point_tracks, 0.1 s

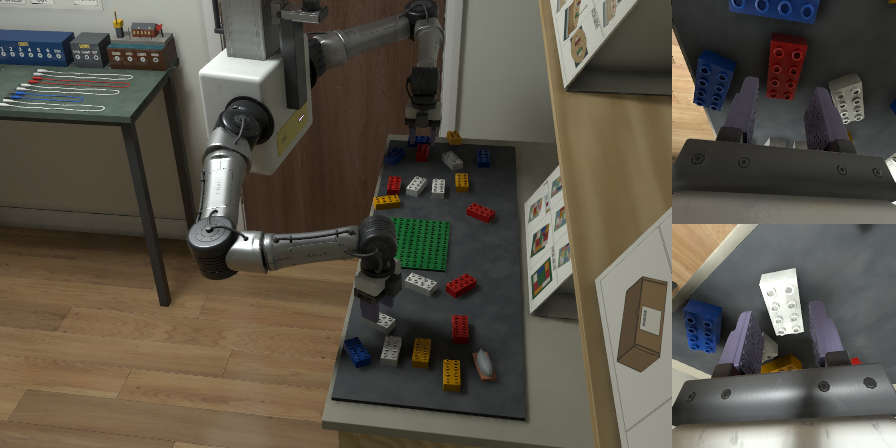R 86 171 1587, 3 82 58, 59 -48 65, 45. L 242 -238 2133, 4 82 58, 97 10 -21, 45. Base. Camera 1119, -3 -81 -58
0: (376.9, 260.1, 1.517)
1: (368.0, 314.8, 1.565)
2: (385.5, 297.4, 1.608)
10: (423.3, 97.8, 2.064)
11: (433.8, 138.1, 2.127)
12: (410.4, 136.3, 2.140)
base: (0.000, 0.000, 0.000)

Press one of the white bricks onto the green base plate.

0: (377.0, 260.1, 1.517)
1: (368.1, 314.8, 1.565)
2: (385.6, 297.4, 1.607)
10: (422.9, 100.9, 2.074)
11: (433.4, 140.7, 2.137)
12: (410.0, 139.1, 2.150)
